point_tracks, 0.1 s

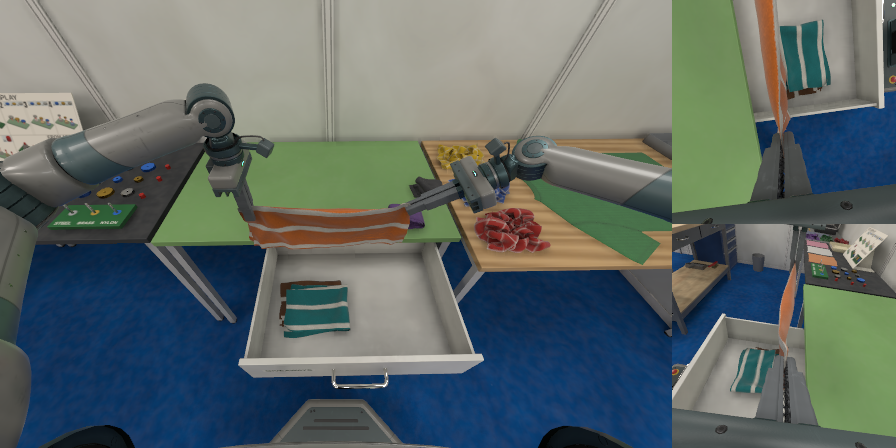R 184 -40 610, -85 36 39, -2 -75 66, 3. L -215 -24 621, 0 66 75, 2 75 -66, 3. Base. Head 0 48. Camera 1467, 0 -67 -75
0: (461.0, 186.3, 0.564)
1: (411.1, 210.2, 0.603)
2: (409.1, 203.6, 0.618)
10: (234.4, 175.0, 0.531)
11: (248.2, 217.0, 0.614)
12: (250.1, 210.3, 0.629)
base: (0.000, 0.000, 0.000)
head: (0.001, 0.838)

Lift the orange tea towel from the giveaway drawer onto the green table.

0: (461.2, 186.3, 0.564)
1: (411.2, 209.9, 0.604)
2: (409.3, 204.0, 0.617)
10: (234.5, 175.0, 0.531)
11: (248.5, 216.5, 0.614)
12: (250.1, 210.7, 0.628)
